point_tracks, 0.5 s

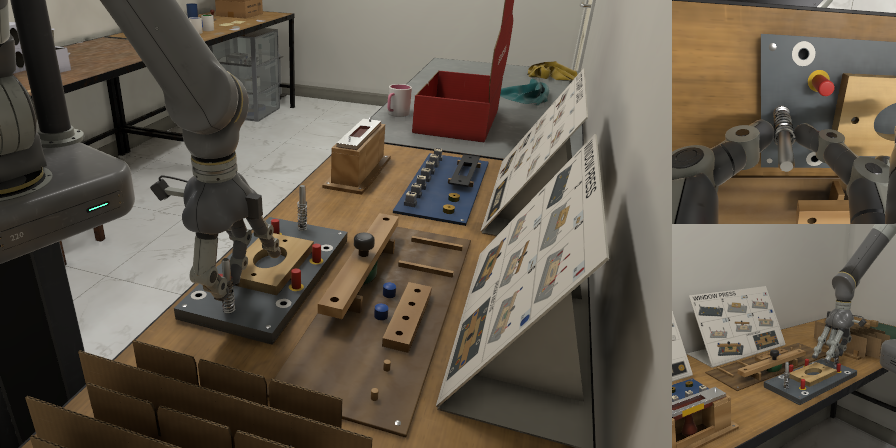R -164 83 873, -1 86 51, 34 -47 81, 17, tips 0 -21 175, 30 107 171, 0 19 178, -30 102 174. Base. Camera 1364, 2 -89 -46
0: (218.5, 208.2, 0.812)
1: (219.8, 284.8, 0.858)
2: (232.1, 271.1, 0.888)
3: (0.000, -0.021, 0.175)
4: (0.030, 0.107, 0.171)
5: (0.000, 0.019, 0.178)
6: (-0.030, 0.102, 0.174)
base: (0.000, 0.000, 0.000)

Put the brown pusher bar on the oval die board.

0: (229.5, 161.7, 0.791)
1: (227.6, 245.5, 0.830)
2: (245.0, 227.7, 0.874)
3: (0.000, -0.032, 0.176)
4: (0.030, 0.118, 0.163)
5: (0.000, 0.030, 0.178)
6: (-0.030, 0.117, 0.163)
